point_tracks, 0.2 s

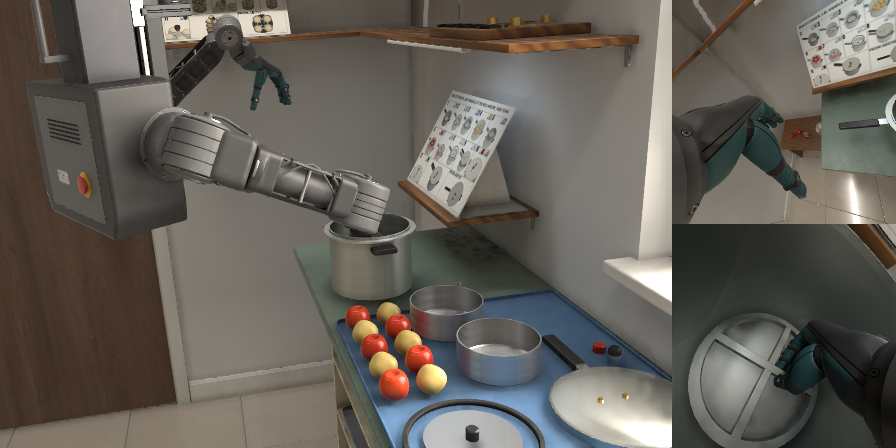R 101 142 1709, -16 96 22, 97 11 22, 8, tips 15 31 124, 21 54 125, 4 55 125, -12 54 121. L -180 -334 1845, 6 95 31, -74 25 -63, 96, tips 15 12 123, 21 -106 124, 4 -106 125, -13 -107 122. Base. Camera 687, -6 -95 -31
0: (382.8, 233.6, 1.682)
1: (369.4, 278.0, 1.706)
2: (379.9, 279.0, 1.712)
3: (0.015, 0.031, 0.124)
4: (0.021, 0.054, 0.125)
5: (0.004, 0.055, 0.125)
6: (-0.012, 0.054, 0.121)
10: (265.9, 57.7, 1.808)
11: (252.7, 105.1, 1.808)
12: (286.2, 99.6, 1.881)
13: (0.015, 0.012, 0.123)
14: (0.021, -0.106, 0.124)
15: (0.004, -0.106, 0.125)
16: (-0.013, -0.107, 0.122)
base: (0.000, 0.000, 0.000)

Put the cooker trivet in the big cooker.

0: (383.0, 233.5, 1.682)
1: (371.0, 278.1, 1.707)
2: (378.5, 278.8, 1.711)
3: (0.015, 0.035, 0.123)
4: (0.021, 0.052, 0.124)
5: (0.004, 0.054, 0.124)
6: (-0.012, 0.054, 0.120)
10: (266.0, 57.7, 1.808)
11: (252.7, 105.1, 1.808)
12: (286.2, 99.5, 1.881)
